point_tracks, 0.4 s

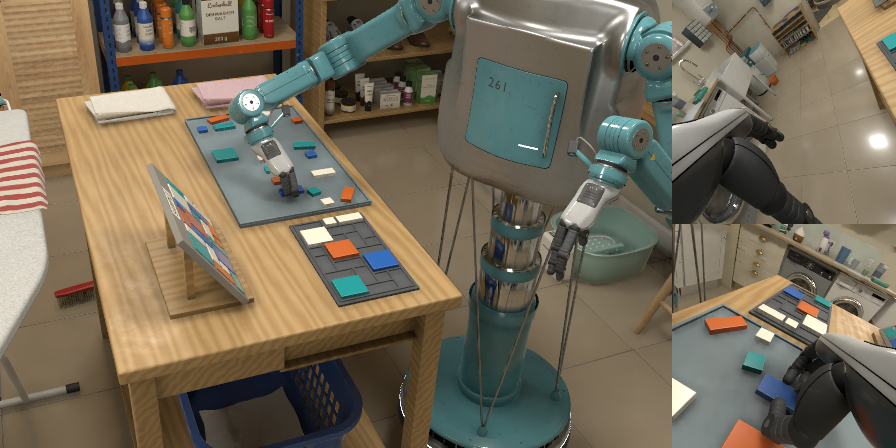R -101 -73 1828, 26 75 61, 37 51 -78, 11, tips 18 28 106, 18 64 108, 6 44 74. L 410 54 1386, -2 83 56, 62 -43 66, 96, tips 15 12 123, 21 -106 124, 4 -106 125. Base. Camera 1782, 3 -84 -54
0: (275.5, 149.8, 1.755)
1: (289.1, 188.4, 1.840)
2: (293.4, 194.8, 1.816)
3: (0.018, 0.028, 0.106)
4: (0.018, 0.064, 0.108)
5: (0.006, 0.044, 0.074)
10: (581.5, 195.4, 1.319)
11: (582.2, 238.9, 1.424)
12: (554.1, 268.8, 1.347)
13: (0.015, 0.012, 0.123)
14: (0.021, -0.106, 0.124)
15: (0.004, -0.106, 0.125)
base: (0.000, 0.000, 0.000)

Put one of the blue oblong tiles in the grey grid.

0: (278.2, 142.2, 1.736)
1: (292.2, 181.9, 1.820)
2: (296.1, 187.4, 1.799)
3: (0.017, 0.029, 0.105)
4: (0.018, 0.061, 0.106)
5: (0.006, 0.044, 0.068)
10: (581.3, 195.3, 1.319)
11: (582.0, 238.8, 1.424)
12: (553.9, 268.7, 1.347)
